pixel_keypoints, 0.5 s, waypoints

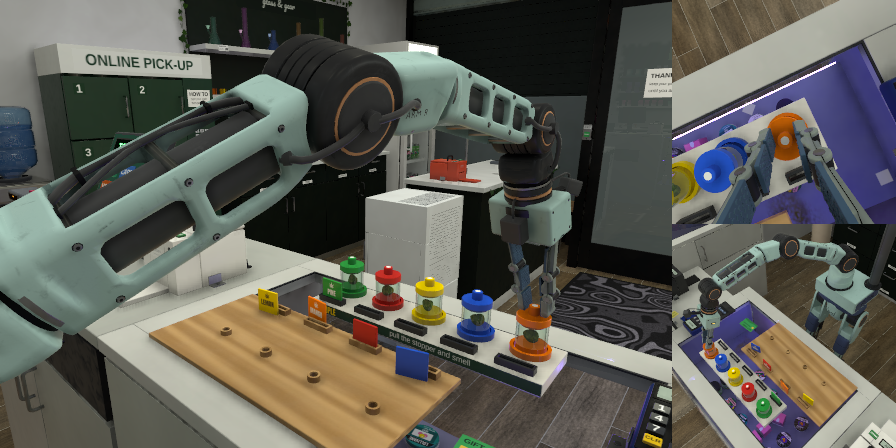R 318 119 731, 24 88 41, 62 19 -76, 25. Base. Camera 420, -1 -97 -25

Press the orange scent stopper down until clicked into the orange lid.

R693501496683594499713608493 B501500500
